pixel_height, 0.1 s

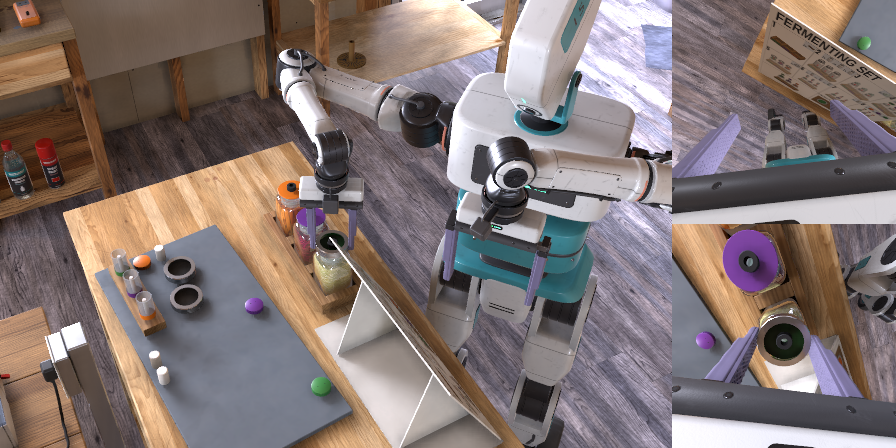R -18 1225 1226, 0 100 0, 100 0 -6, 70. L 247 1000 901, 0 100 0, -91 0 41, 128. Base. Camera 1374, -1 69 72, 100 1 0

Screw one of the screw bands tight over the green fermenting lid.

R331243143500519500490 L488282375
